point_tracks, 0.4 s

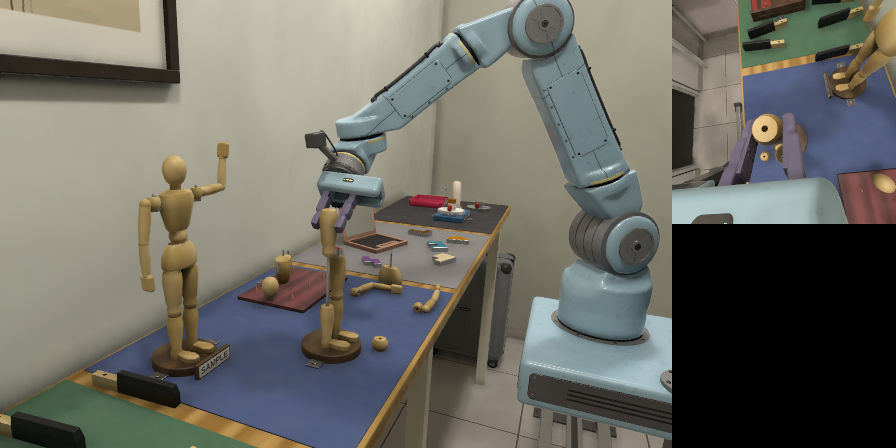R -23 -5 766, -35 78 -51, -91 -16 39, 27. Base. Camera 1223, 2 -97 -24
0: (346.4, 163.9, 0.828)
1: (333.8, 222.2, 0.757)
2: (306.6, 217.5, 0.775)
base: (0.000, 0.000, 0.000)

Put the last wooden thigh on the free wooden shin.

0: (346.1, 174.0, 0.832)
1: (325.7, 231.5, 0.767)
2: (314.2, 229.4, 0.774)
